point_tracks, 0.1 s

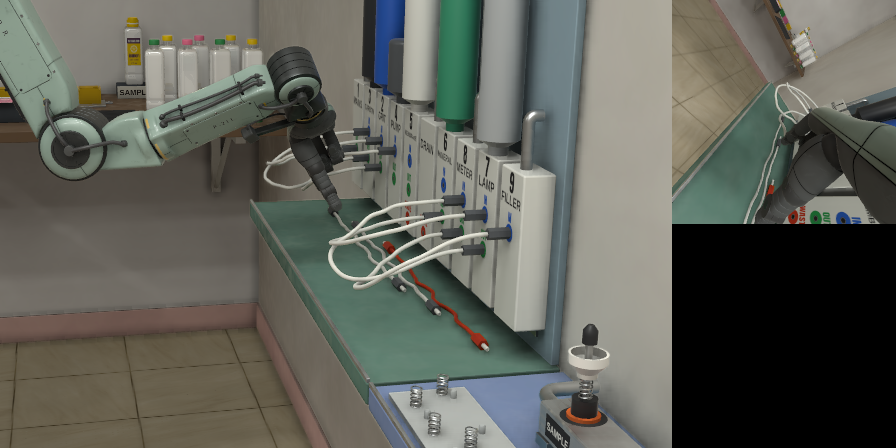R -14 -59 1866, 38 85 38, -17 -34 93, 74, tips 20 -13 148, 27 109 153, 8 52 89, -13 48 79. Camera 552, 2 -96 -26
0: (298.6, 124.3, 1.821)
1: (331.4, 196.5, 1.822)
2: (322.4, 179.1, 1.909)
3: (0.020, -0.013, 0.148)
4: (0.027, 0.109, 0.153)
5: (0.008, 0.052, 0.089)
6: (-0.013, 0.048, 0.079)

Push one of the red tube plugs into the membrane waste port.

0: (297.6, 104.6, 1.823)
1: (330.7, 177.5, 1.821)
2: (321.0, 159.6, 1.915)
3: (0.020, -0.013, 0.147)
4: (0.021, 0.124, 0.149)
5: (0.008, 0.053, 0.090)
6: (-0.013, 0.049, 0.080)
